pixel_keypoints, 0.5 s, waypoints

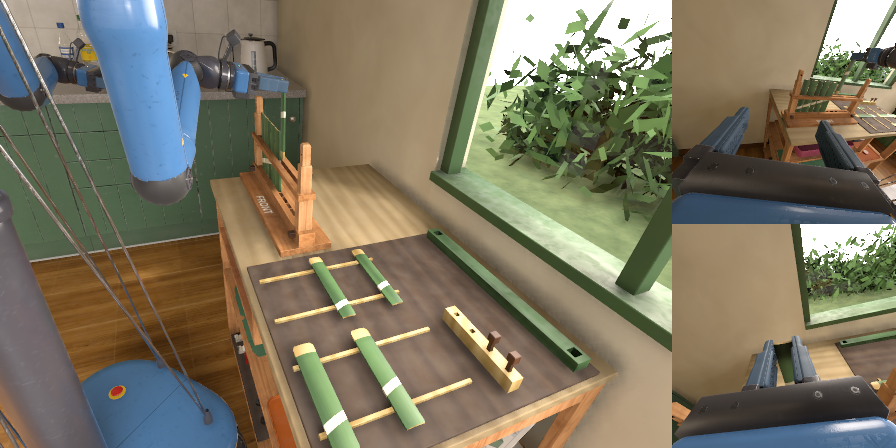R -138 -350 968, 88 -1 47, 40 53 -75, 24. L -665 -449 1222, 97 13 20, 11 52 -85, 94. Base. Camera 589, 7 -85 -52

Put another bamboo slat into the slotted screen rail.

R399328547443336535445339554 L249276500 B500500500
